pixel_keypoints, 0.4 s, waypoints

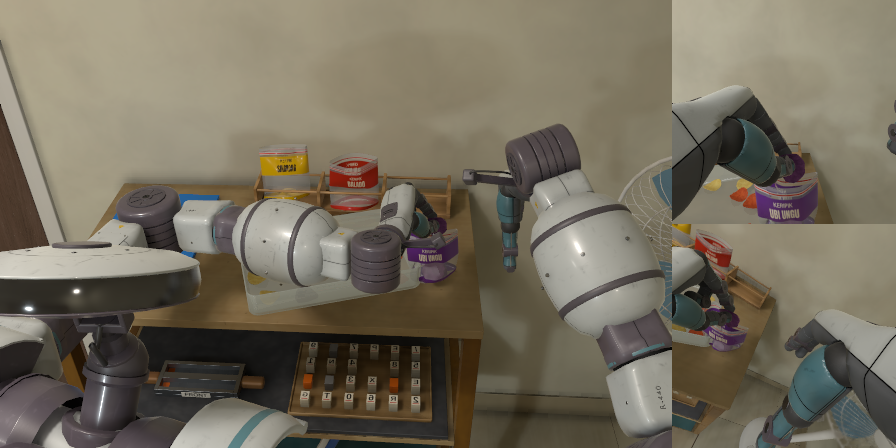R 300 21 1197, 4 82 58, 18 -57 80, 119, tips 21 -14 152, 30 130 154, 6 130 155. L 179 -8 1319, 57 20 80, 23 89 -39, 0, tips 22 -48 153, 25 -67 155, 9 -55 82. Camera 947, -4 -82 -58

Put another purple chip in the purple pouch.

R678428500t500500500m500500500 L561480506594506506591492506t501496499i500503499m500500500
